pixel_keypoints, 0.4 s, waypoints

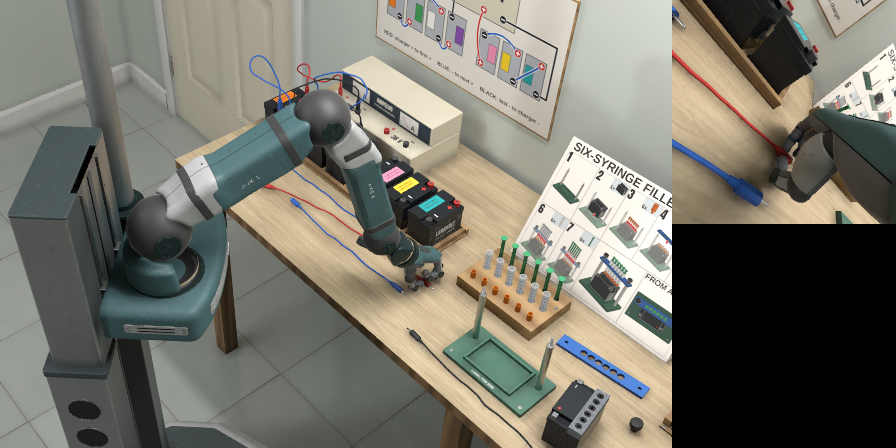R 200 139 1978, 13 81 57, 80 -42 42, 1, tips 18 35 105, 19 58 106, 7 43 72. Base. Camera 2226, 2 -73 -68

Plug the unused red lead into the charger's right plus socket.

R585528501586594501590590500t500505499i500496499m500500495 B500500500
